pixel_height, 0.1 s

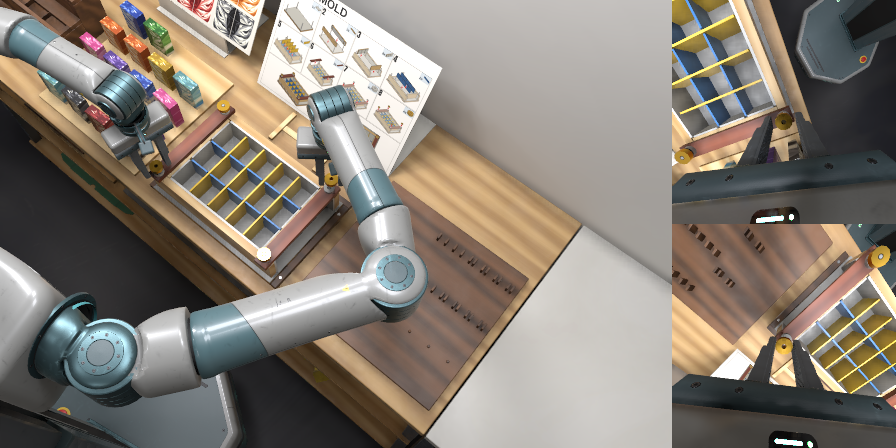R -5 1230 656, 0 100 0, -100 0 4, 29. L -388 1258 702, 0 100 -1, -80 0 -61, 41. Camera 1379, 0 91 41, 100 0 0

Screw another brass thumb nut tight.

R328178138500497500471 L154164121
